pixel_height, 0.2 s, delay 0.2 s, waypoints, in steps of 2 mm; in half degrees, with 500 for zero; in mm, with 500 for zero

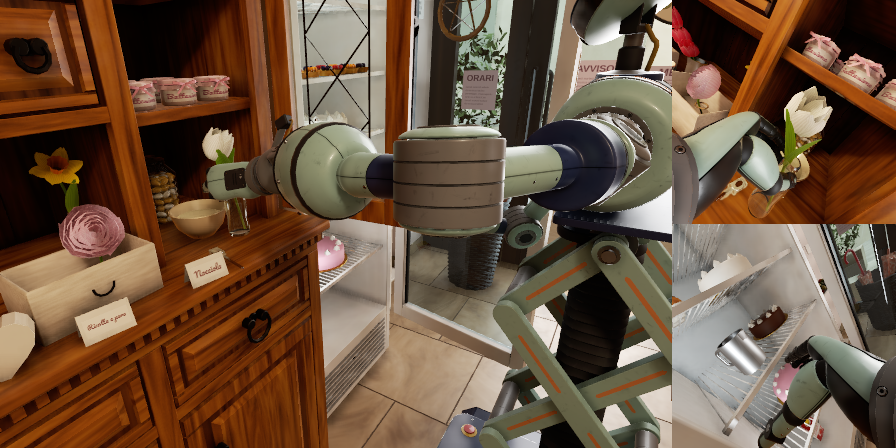R 33 441 1182, -88 42 21, 26 7 96, 96, tips 15 -12 123, 21 106 124, 4 106 126, -12 107 122. L -211 230 783, -18 43 88, 98 1 20, 20, tips 15 -28 124, 24 -63 125, 6 -63 125, -10 -42 56. Camera 1296, -1 38 92, 100 3 0

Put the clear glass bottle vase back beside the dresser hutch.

R351209428501499501499t500500500i500500500m500500500r500499500 L235186528500502500486t502483495i499509497m500508496r500501500
